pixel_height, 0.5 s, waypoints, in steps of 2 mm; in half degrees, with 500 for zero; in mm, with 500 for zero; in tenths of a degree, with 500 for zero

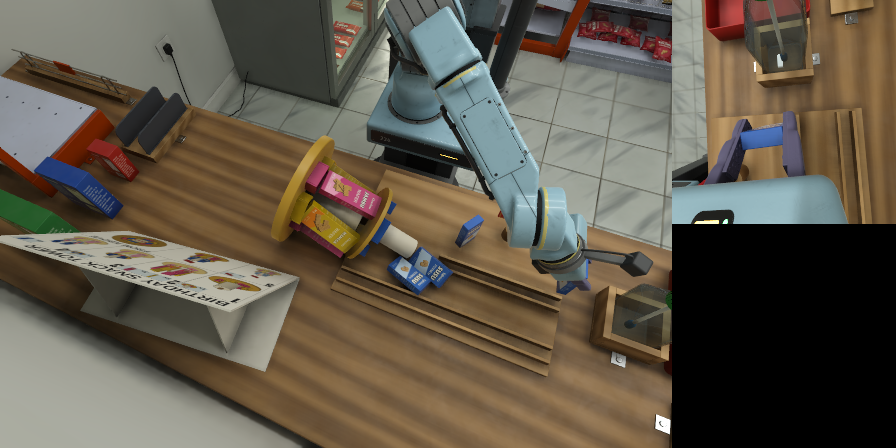R 358 624 220, 62 75 -22, -32 -1 -95, 38. Base. Camera 1604, -6 87 48, 100 7 0

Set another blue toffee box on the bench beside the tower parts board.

R482222519500527494491 B500500500
